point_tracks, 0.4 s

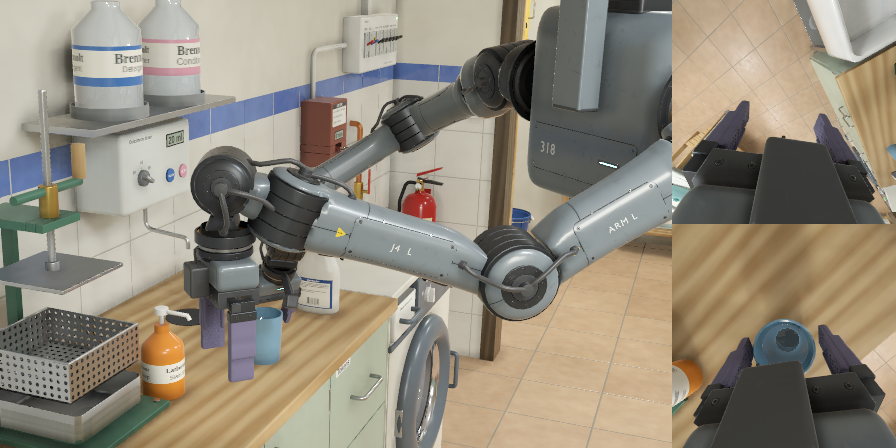R -148 194 1920, -26 77 58, 83 -12 54, 94. L -129 152 1106, -2 97 26, -42 -24 87, 94. Base. Camera 776, 2 -97 -26
0: (275.6, 274.6, 1.850)
1: (237.8, 322.8, 1.889)
2: (286.4, 313.0, 1.950)
10: (224.4, 254.8, 1.075)
11: (210.7, 335.2, 1.156)
12: (241.4, 370.6, 1.056)
base: (0.000, 0.000, 0.000)

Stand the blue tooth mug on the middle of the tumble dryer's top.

0: (275.9, 275.4, 1.850)
1: (250.6, 321.0, 1.905)
2: (274.5, 316.2, 1.935)
10: (224.4, 254.8, 1.075)
11: (210.7, 335.2, 1.156)
12: (241.4, 370.5, 1.056)
